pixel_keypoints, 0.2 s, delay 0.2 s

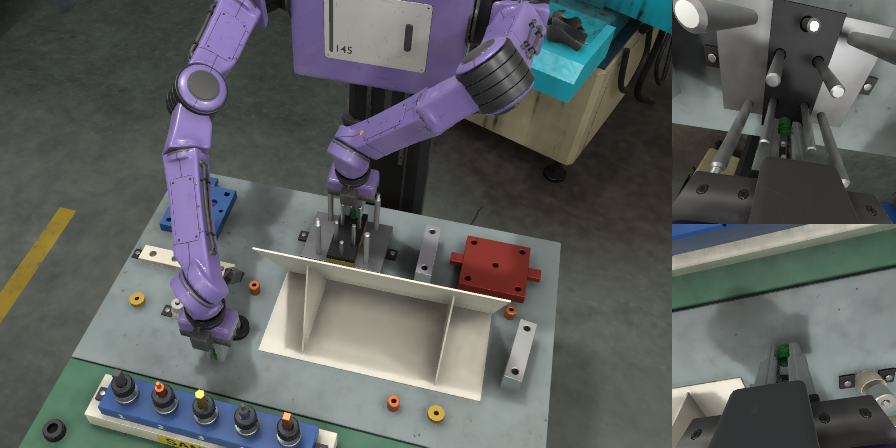R -222 235 1277, 0 64 77, -97 -20 17, 14. L 39 -33 1448, 4 51 86, -96 -20 17, 15. Base. Camera 1975, 0 -64 -77

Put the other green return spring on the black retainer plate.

R371635500385688501376685499 L516428501506472501528480500 B500500500
